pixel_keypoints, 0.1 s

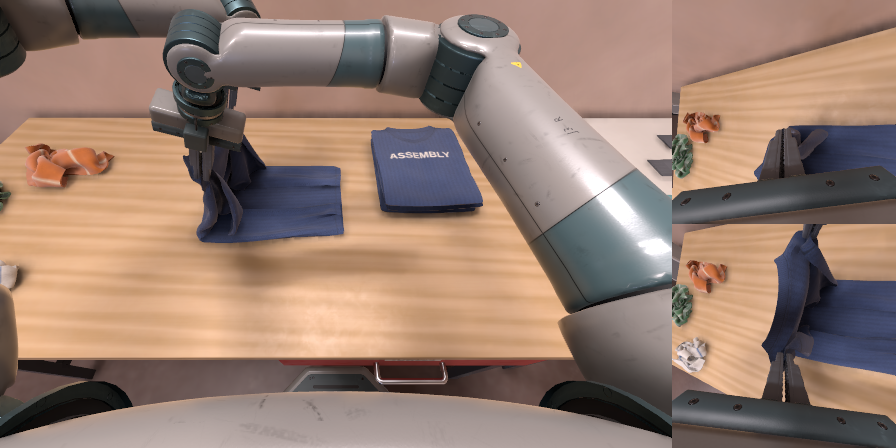R -271 -105 552, -39 42 82, 92 17 35, 5. L -277 -294 697, -40 27 88, 92 11 38, 3. Base. Head 0 55. Camera 1429, 0 -57 -82

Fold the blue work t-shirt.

R391375540376428525391434531 L411288528406337519401335522 B500500500 E501500
